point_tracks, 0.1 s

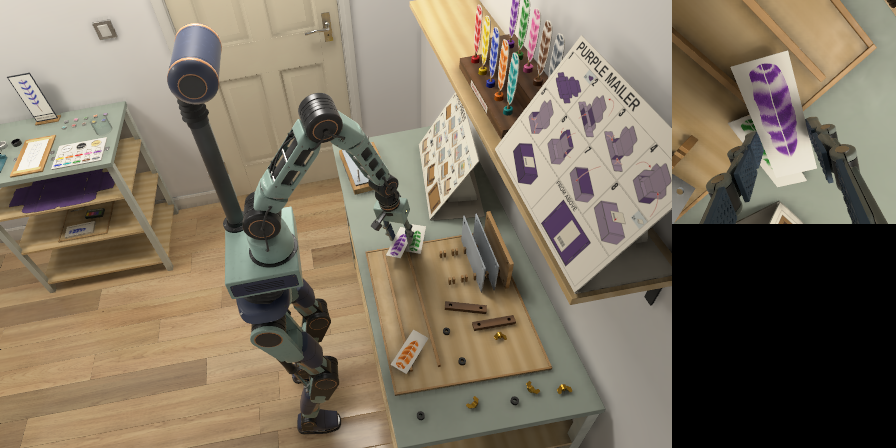R 215 41 1738, 27 57 77, -89 -15 43, 50. Base. Camera 1399, -12 -67 -73
0: (392.8, 214.2, 1.645)
1: (409.5, 237.0, 1.723)
2: (389.7, 233.6, 1.753)
base: (0.000, 0.000, 0.000)

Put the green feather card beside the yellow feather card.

0: (389.4, 231.1, 1.606)
1: (405.4, 256.2, 1.678)
2: (390.6, 246.3, 1.718)
